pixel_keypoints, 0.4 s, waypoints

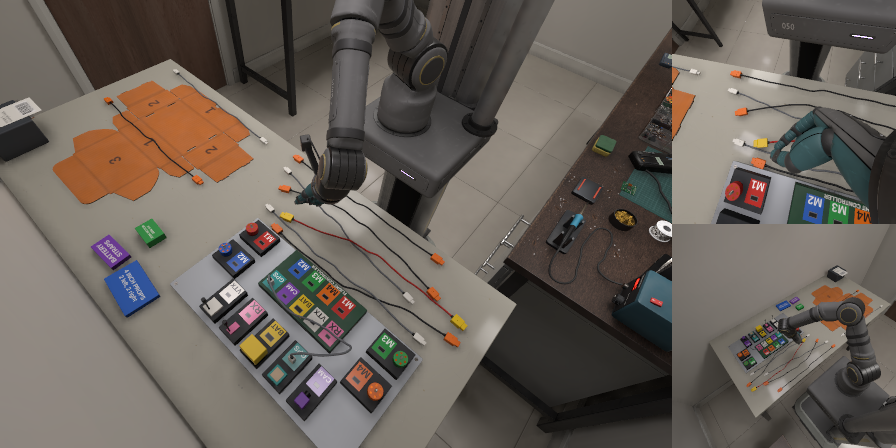R -74 -48 747, -77 29 57, 59 -4 81, 0, tips 13 33 103, 14 45 104, 6 37 61. Base. Camera 696, 5 -57 -82

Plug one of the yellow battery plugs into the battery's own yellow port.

R500460511461479539469470538t499496502i499504501m500500501
